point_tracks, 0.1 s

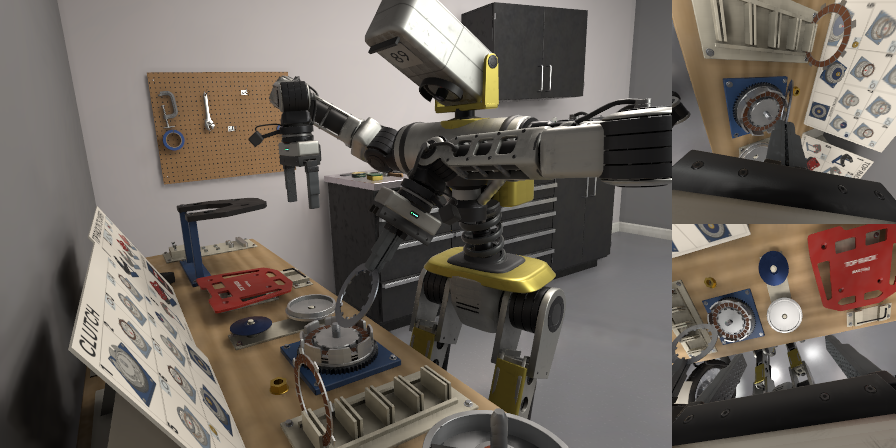R -71 -52 915, 7 98 21, -45 -16 88, 110. L 66 69 732, -52 85 7, -80 -46 -37, 1. Base. Camera 416, -7 -97 -22
0: (296.6, 141.0, 0.889)
1: (313.9, 201.9, 0.858)
2: (290.4, 195.3, 0.972)
10: (411.3, 203.4, 0.724)
11: (368.7, 261.1, 0.728)
12: (378.5, 266.5, 0.736)
base: (0.000, 0.000, 0.000)

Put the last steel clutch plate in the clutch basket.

0: (296.5, 141.0, 0.890)
1: (313.9, 201.9, 0.858)
2: (290.4, 195.3, 0.972)
10: (413.2, 218.6, 0.739)
11: (363.2, 267.9, 0.740)
12: (371.3, 274.5, 0.747)
